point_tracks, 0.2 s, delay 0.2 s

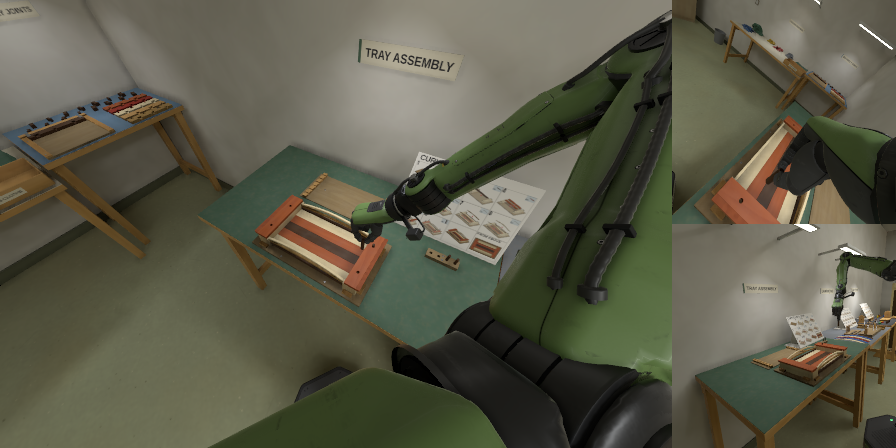R 73 39 599, -1 62 79, -93 -30 22, 0, tips 15 36 124, 16 56 126, 7 44 65, -10 38 59. Base. Head -23 52. Camera 764, 0 -62 -78
0: (367.9, 207.6, 0.504)
1: (365.8, 238.9, 0.596)
2: (358.7, 236.6, 0.601)
3: (0.015, 0.036, 0.124)
4: (0.016, 0.056, 0.126)
5: (0.007, 0.044, 0.065)
6: (-0.010, 0.038, 0.059)
base: (0.000, 0.000, 0.000)
head: (-0.399, 0.899)

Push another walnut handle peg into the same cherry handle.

0: (366.9, 210.4, 0.512)
1: (365.0, 241.0, 0.604)
2: (357.9, 238.6, 0.608)
3: (0.017, 0.051, 0.119)
4: (0.019, 0.042, 0.120)
